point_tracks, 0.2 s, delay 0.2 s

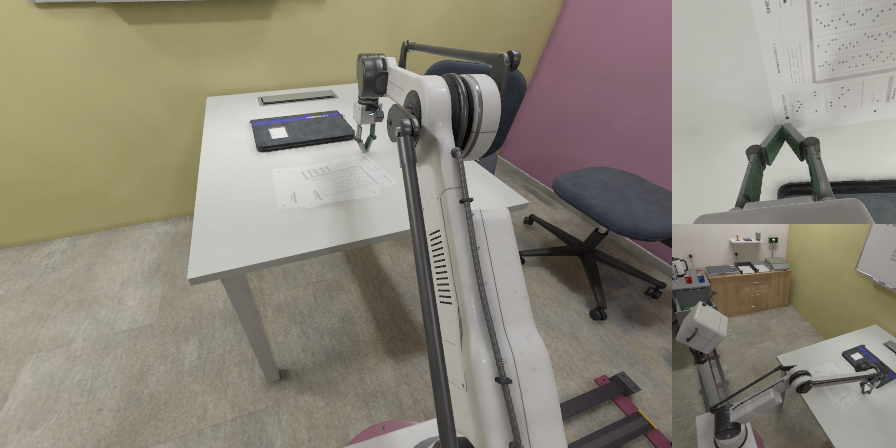R 98 -258 958, 0 74 67, -91 28 -31, 0. Base. Head -14 42. Camera 856, 0 -74 -67
0: (366.2, 112.9, 0.878)
1: (366.1, 147.4, 0.961)
2: (361.0, 148.6, 0.955)
base: (0.000, 0.000, 0.000)
head: (-0.245, 0.735)

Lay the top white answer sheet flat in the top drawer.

0: (366.1, 118.1, 0.890)
1: (366.0, 151.7, 0.973)
2: (361.0, 152.9, 0.967)
